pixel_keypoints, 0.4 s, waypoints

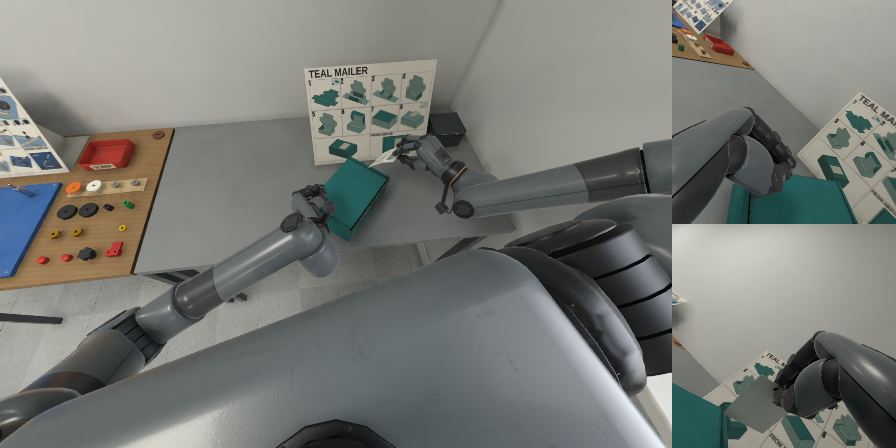R 175 -195 620, -57 -26 78, -41 -74 -54, 0, tips 16 39 123, 24 51 124, 6 54 124, -14 43 57. L -40 -90 600, 45 -51 73, 89 36 -30, 0, tips 16 -44 120, 24 -49 124, 6 -48 123, -13 -47 119. Base. Head -20 63. Camera 1458, 0 -45 -89

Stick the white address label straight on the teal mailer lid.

R562407503526415492523406491t501506498i499494497m500498499r500500500 L458480500488451498480446502t505478488i499518491m500507495r500500501
